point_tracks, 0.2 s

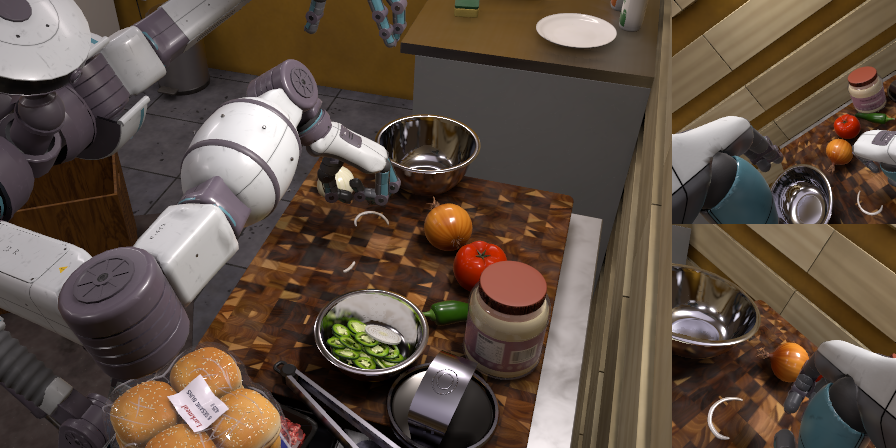R 40 -33 1280, 2 77 64, 99 6 -10, 10, tips 24 37 133, 26 79 135, 8 54 92. L 25 -327 1260, 2 77 64, -94 -20 27, 119, tips 21 14 152, 30 -130 154, 6 -130 154. Camera 920, -2 -77 -64
0: (358.5, 144.8, 1.203)
1: (349.5, 202.9, 1.281)
2: (366.9, 204.0, 1.278)
3: (0.024, 0.037, 0.133)
4: (0.026, 0.079, 0.135)
5: (0.008, 0.054, 0.092)
10: (349.2, -42.2, 1.183)
11: (311.6, 23.4, 1.279)
12: (389.7, 34.1, 1.241)
13: (0.021, 0.014, 0.152)
14: (0.030, -0.130, 0.154)
15: (0.006, -0.130, 0.154)

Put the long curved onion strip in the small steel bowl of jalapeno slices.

0: (356.8, 149.1, 1.252)
1: (348.5, 204.7, 1.330)
2: (365.2, 205.8, 1.327)
3: (0.024, 0.036, 0.133)
4: (0.026, 0.080, 0.135)
10: (349.5, -41.9, 1.183)
11: (311.9, 23.7, 1.279)
12: (390.0, 34.4, 1.241)
